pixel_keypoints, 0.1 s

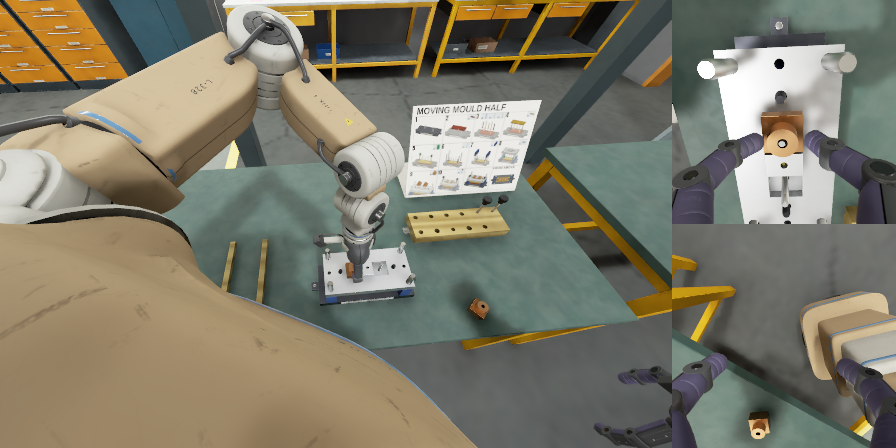R 469 299 379, 0 58 82, -79 50 -36, 92, tips 0 -56 146, 0 53 147. L 44 101 556, 2 58 82, -9 -81 58, 34, tips 0 26 146, 0 -25 146. Base. Head 35 55. Camera 631, 0 -57 -82

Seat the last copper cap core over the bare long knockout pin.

R812715634748690593728749614t500507500i500488500 L520514464515537475518572466t500501500i500499500 B500500500
